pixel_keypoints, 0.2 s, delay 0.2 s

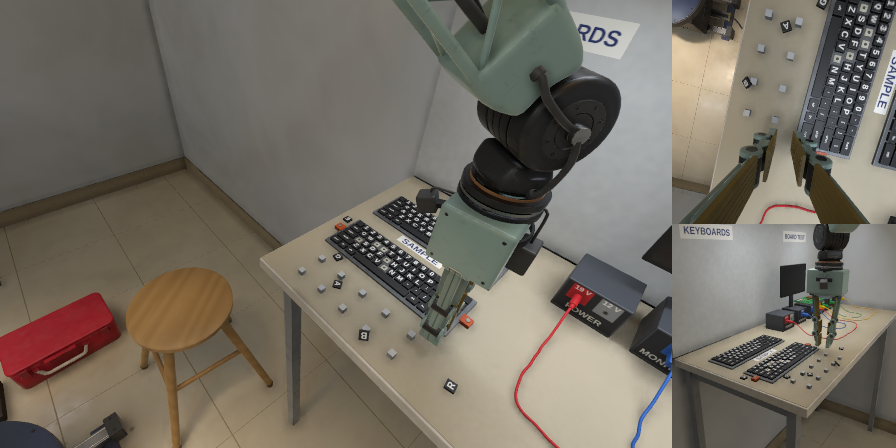R 159 152 530, -8 76 65, 65 -46 61, 25. Base. Camera 495, 8 -76 -65

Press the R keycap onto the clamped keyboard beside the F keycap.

R651642381613734395626697403 B500500500
